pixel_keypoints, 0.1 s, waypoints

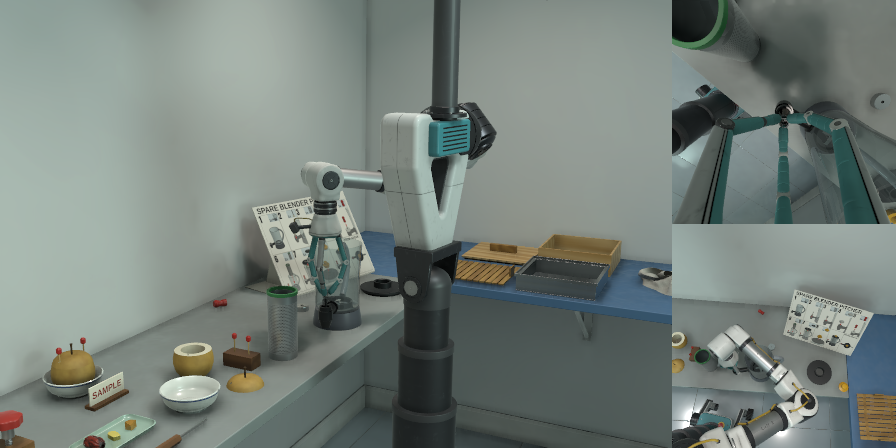R -27 170 1998, 0 98 21, 24 -20 95, 10, tips 0 -11 200, 10 6 200, -11 5 200. Base. Camera 716, 0 -98 -21

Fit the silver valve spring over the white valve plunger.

R488534501488603503489599498t500505499i491496497m509495496 B500500500
